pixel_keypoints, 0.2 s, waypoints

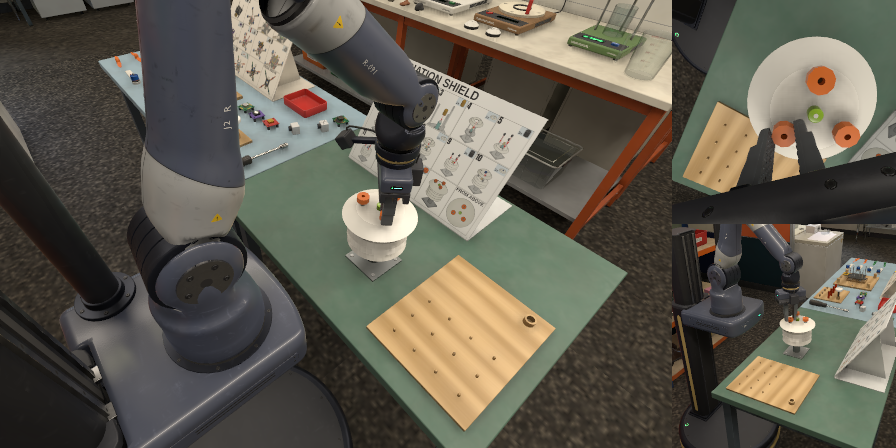R 92 -21 665, -2 69 72, 5 -72 69, 23. Base. Camera 644, 2 -69 -72

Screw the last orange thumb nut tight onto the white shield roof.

R558401499548491505552472494 B500500500
